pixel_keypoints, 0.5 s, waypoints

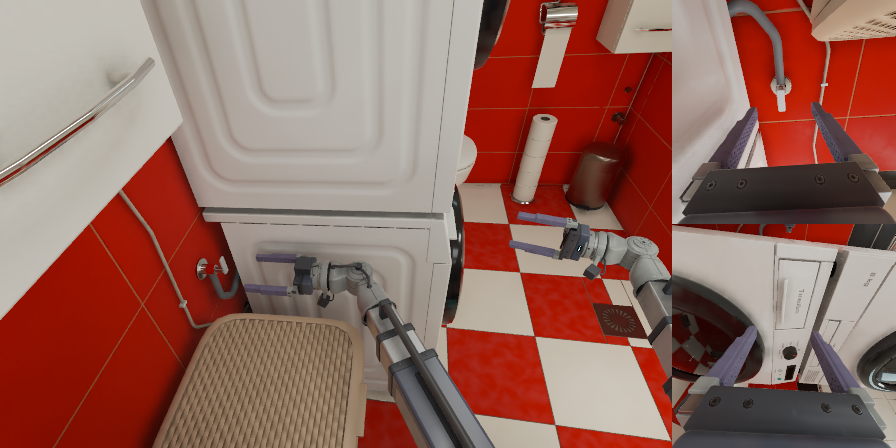R 437 16 929, -92 -21 34, -7 -75 -65, 80. L -184 112 895, -99 -4 15, -14 68 -73, 80. Camera 1359, -8 -75 -65

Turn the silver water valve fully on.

R738524500677531500685485500 L487579489429600489441550490
